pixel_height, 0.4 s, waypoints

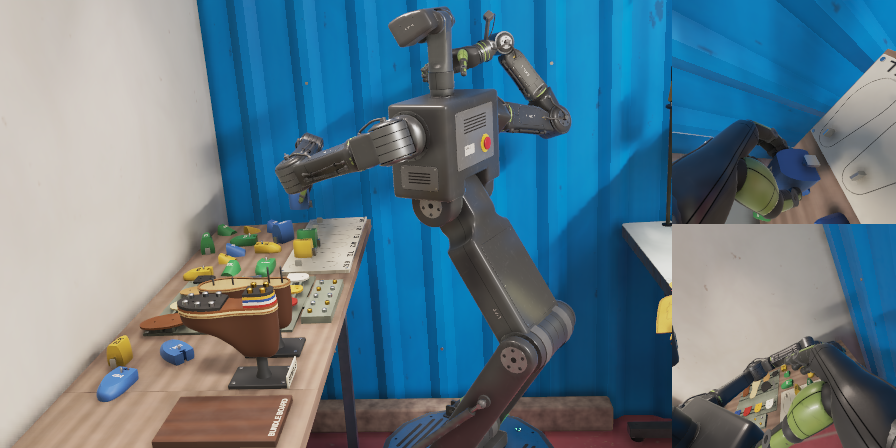R 288 209 2111, -47 40 -79, -88 -8 48, 96, tips 15 -12 123, 21 106 124, 4 106 125, -13 107 122, -28 104 102. L -164 583 2297, -38 93 3, -8 0 -100, 37, tips 15 -20 124, 23 -73 125, 6 -71 125, -10 -42 56, -22 -42 51. Base. Camera 694, -3 29 96, 100 9 0

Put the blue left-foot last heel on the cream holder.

R443071485t500500500 L320200080501503500485t502471492i498516496m499514495r500500500l501500500 B500500500
